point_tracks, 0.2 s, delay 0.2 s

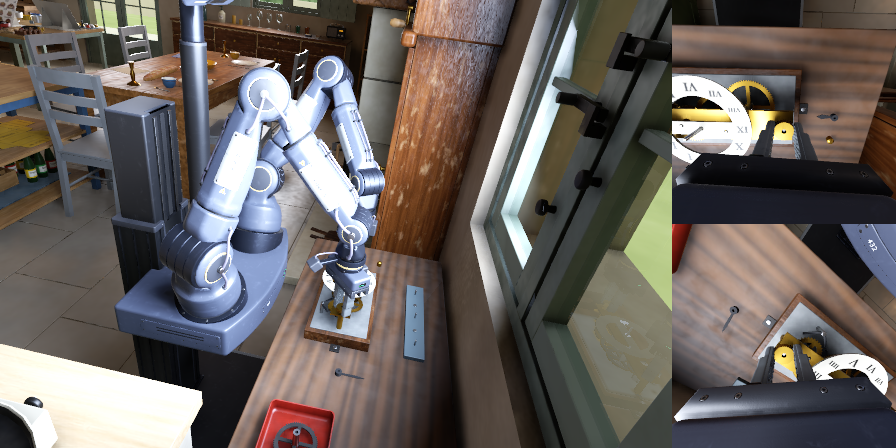R 15 195 968, -12 86 50, -52 -48 71, 26. L 55 84 1169, -12 86 50, 24 -46 85, 26. Base. Camera 750, 12 -86 -50
0: (347.9, 264.7, 0.908)
1: (346.5, 311.8, 0.952)
2: (336.2, 299.7, 0.984)
10: (360.5, 216.0, 1.109)
11: (355.9, 248.3, 1.188)
12: (352.7, 256.8, 1.149)
base: (0.000, 0.000, 0.000)

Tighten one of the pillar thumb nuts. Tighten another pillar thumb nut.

0: (347.9, 264.5, 0.909)
1: (344.3, 313.9, 0.946)
2: (338.3, 297.4, 0.993)
10: (360.5, 215.8, 1.109)
11: (359.2, 248.1, 1.191)
12: (349.2, 256.7, 1.147)
